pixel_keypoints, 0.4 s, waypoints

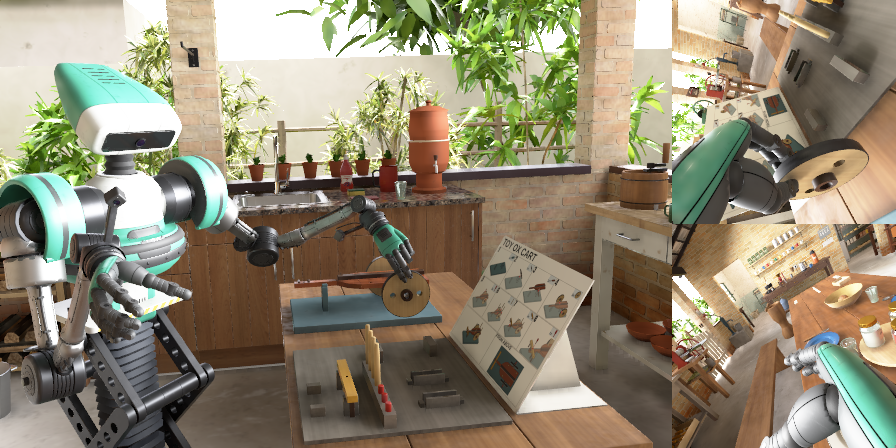R -241 109 805, 90 36 -23, -29 12 -95, 96, tips 15 -12 123, 21 106 124, 4 106 125, -13 107 122, -28 104 102. L 183 134 1553, 55 81 21, -12 -18 98, 9, tips 15 -35 124, 25 -58 126, 7 -59 125, -10 -42 56, -22 -42 51. Base. Camera 603, -4 -98 -19

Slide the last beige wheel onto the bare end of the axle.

R255567500347602500299633500 L541528530563579527566582533t502479492i497512496m499509496r500501500l501501501 B500500500
